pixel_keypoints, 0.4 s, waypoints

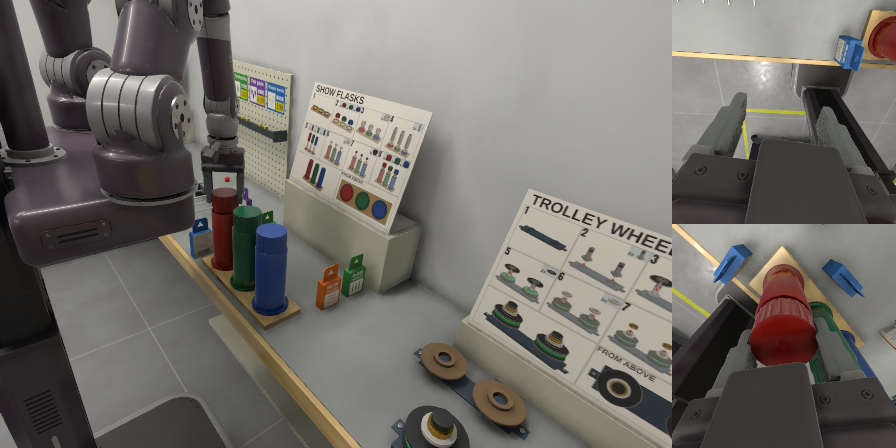R -276 -67 912, -10 89 45, 98 2 18, 63. L -464 -204 999, -11 89 45, 57 42 -71, 78. Base. Camera 598, 10 -88 -46

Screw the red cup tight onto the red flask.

R388391504382454534397468471 L325319501334394501326380500 B500500500
